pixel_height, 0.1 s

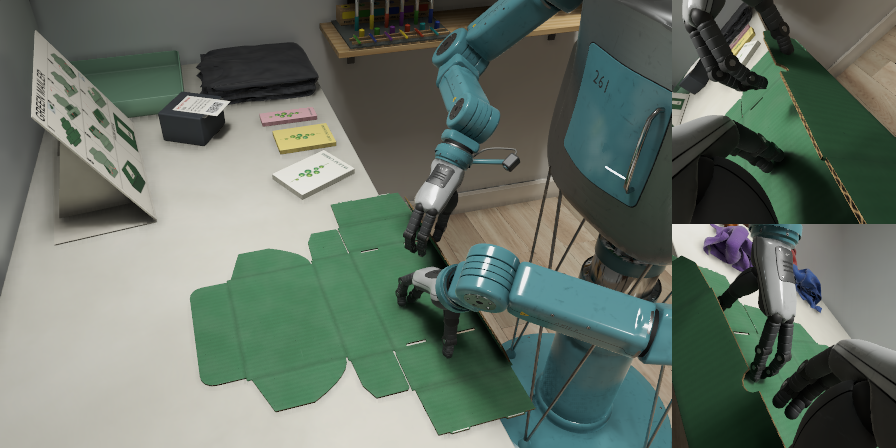R 152 660 778, -10 99 -11, -63 -15 -76, 42, tips 15 18 125, 21 75 125, 5 75 125. L 136 707 635, -9 100 -1, 41 3 -91, 96, tips 16 13 122, 21 -106 124, 3 -106 126. Base. Camera 722, -1 62 78, 100 1 0

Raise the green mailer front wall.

R418245056500500500482t500509498i500501501 L427331000499501497500t497494501i500500500m500494500 B500500500
